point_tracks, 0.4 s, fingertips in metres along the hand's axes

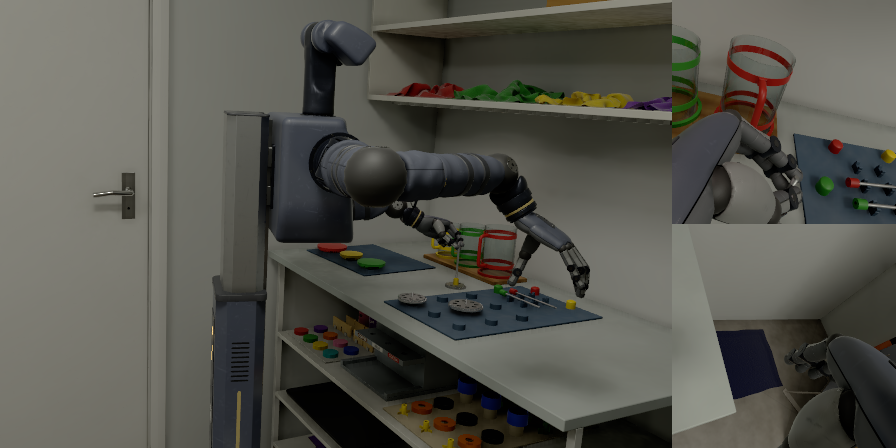R 382 110 1278, -6 98 18, 95 11 -28, 96, tips 15 -12 123, 21 106 124, 4 106 125, -13 107 122, -28 104 102. L 368 64 2117, 52 70 -48, -74 9 -67, 0, tips 15 -37 124, 24 -52 125, 6 -53 125, -10 -40 59, -21 -40 53. Base. Camera 565, 5 -98 -19
0: (552.3, 218.6, 1.256)
1: (512.1, 279.1, 1.294)
2: (578.2, 287.5, 1.262)
3 thumb: (0.015, -0.012, 0.123)
4 index: (0.021, 0.106, 0.124)
5 middle: (0.004, 0.106, 0.125)
6 ring: (-0.013, 0.107, 0.122)
7 little: (-0.028, 0.104, 0.102)
10: (433.4, 216.5, 2.175)
11: (454.8, 244.6, 2.111)
12: (458.9, 243.9, 2.124)
13 thumb: (0.015, -0.037, 0.124)
14 index: (0.024, -0.052, 0.125)
15 middle: (0.006, -0.053, 0.125)
16 ring: (-0.010, -0.040, 0.059)
17 little: (-0.021, -0.040, 0.053)
base: (0.000, 0.000, 0.000)

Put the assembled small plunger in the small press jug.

0: (552.3, 218.6, 1.256)
1: (512.1, 279.1, 1.294)
2: (578.2, 287.6, 1.262)
10: (432.8, 204.6, 2.179)
11: (455.4, 231.9, 2.116)
12: (459.3, 231.2, 2.130)
13 thumb: (0.016, -0.045, 0.122)
14 index: (0.023, -0.049, 0.124)
15 middle: (0.006, -0.049, 0.123)
16 ring: (-0.010, -0.041, 0.057)
17 little: (-0.021, -0.041, 0.052)
